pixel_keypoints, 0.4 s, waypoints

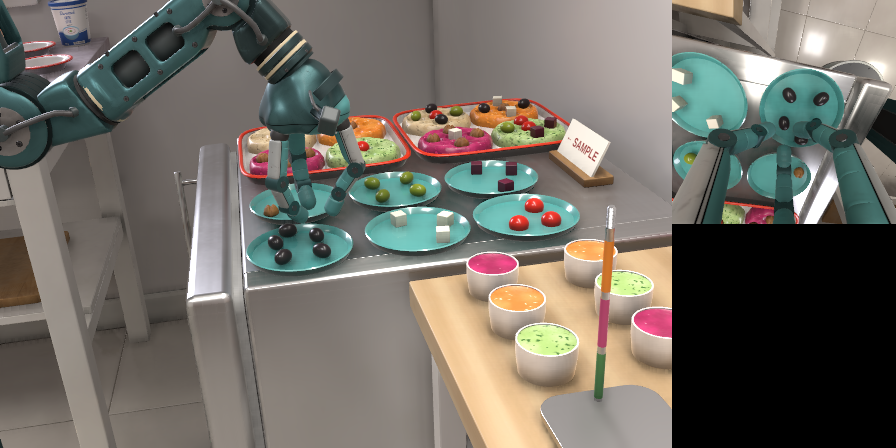R -26 -24 880, 8 91 41, -98 -1 21, 25, tips 0 -21 153, 18 11 153, -18 10 153. Base. Camera 1235, -8 -91 -41

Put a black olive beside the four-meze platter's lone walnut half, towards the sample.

R469355516500504514458504515i500500500m500500500 B500500500
